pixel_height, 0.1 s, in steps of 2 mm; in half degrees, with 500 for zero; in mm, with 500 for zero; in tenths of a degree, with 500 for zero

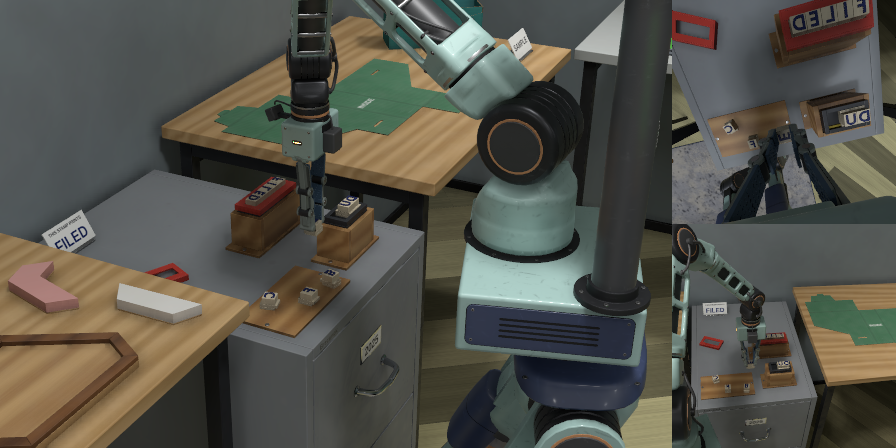R -40 862 1702, 1 100 0, 44 0 90, 21. Base. Camera 1694, 0 46 89, 100 0 0

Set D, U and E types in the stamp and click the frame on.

R319206418500447500495 B500500500
